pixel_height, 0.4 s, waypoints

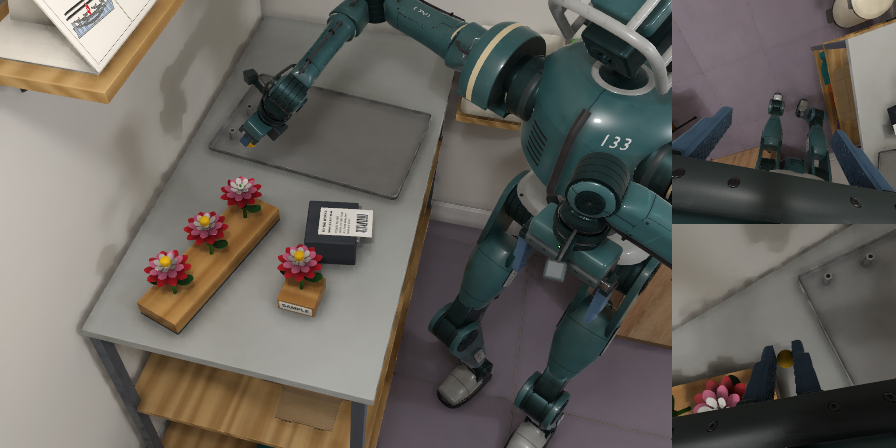R -193 1021 1121, -47 82 32, 55 -1 83, 19. L 307 797 561, 0 100 0, -69 0 73, 110. Base. Camera 1197, 0 76 65, 100 0 0

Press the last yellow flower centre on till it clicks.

R246165176500500500481 L554286400 B500500500
